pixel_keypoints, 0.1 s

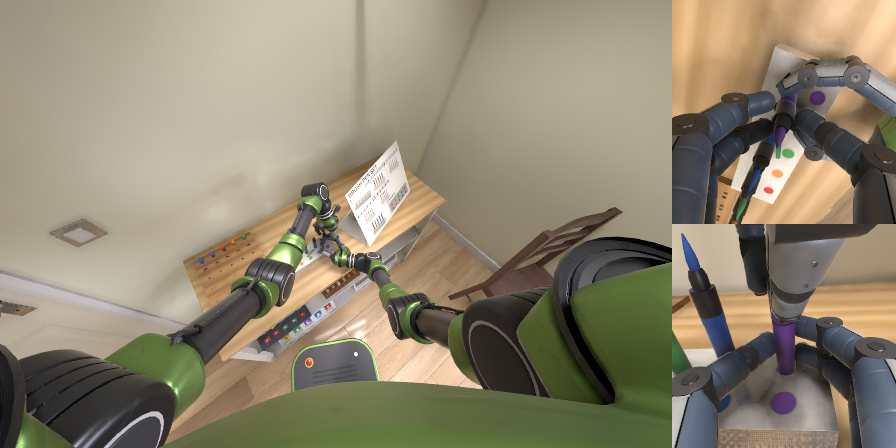R -51 69 995, -65 -58 49, 76 -55 35, 8, tips 0 -12 144, 12 12 146, -12 13 146. L -50 41 957, -15 46 88, 77 61 -19, 14, tips 0 17 145, 12 -15 146, -12 -14 146. Base. Camera 939, 0 -54 -84

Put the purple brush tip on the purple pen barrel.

R505548500486523502489521497t500520490i500479489m500480490 L492490505493515505482512494t500505500i500496500m500496500 B500500500
